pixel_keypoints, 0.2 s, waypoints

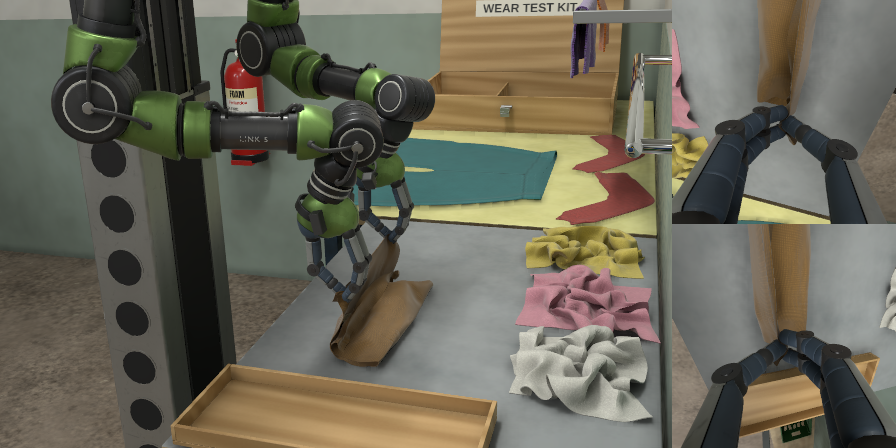R 15 95 1211, 24 93 27, 92 -13 -38, 0, tips 0 -6 145, 12 4 146, -12 4 146. L 95 14 1423, 22 94 27, -92 10 38, 0, tips 0 7 145, 12 -5 147, -12 -4 147. Base. Camera 1405, -5 -94 -34

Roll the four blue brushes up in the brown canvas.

R492474497508590496520587496t500523487i500482491m500482490 L543406498552506497563505497t500478487i500518491m500516492 B500500500
